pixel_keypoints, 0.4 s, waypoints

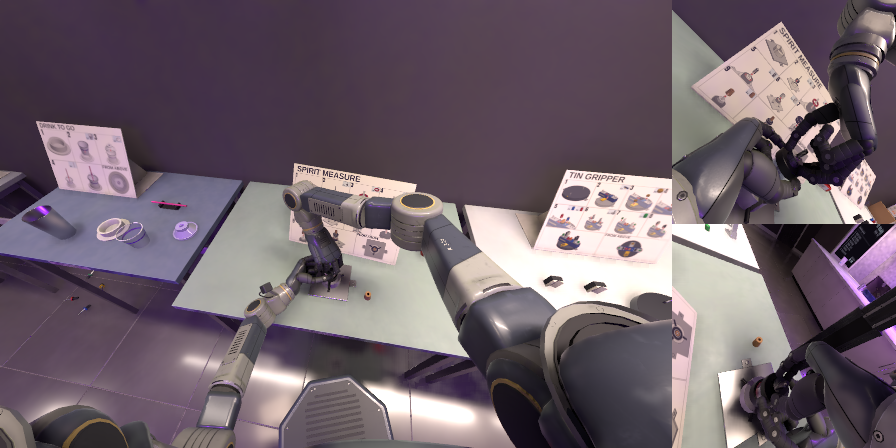R -18 122 696, 0 64 77, 59 62 -52, 23, tips 15 27 125, 23 66 125, 6 65 125, -10 40 66, -22 39 59. L -26 137 712, 99 -11 9, 14 76 -63, 32, tips 15 -14 124, 15 -78 126, 7 -45 62, -10 -43 56, -22 -42 50. Base. Head -9 50. Camera 730, 0 -64 -77

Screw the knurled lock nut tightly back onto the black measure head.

R493523500490553494495562506t501515496i499494498m500496498r500500497l501501498 L442572496481579487479550504t500513500i500486500m500501509r500502505l500502504 B500499500 E500500
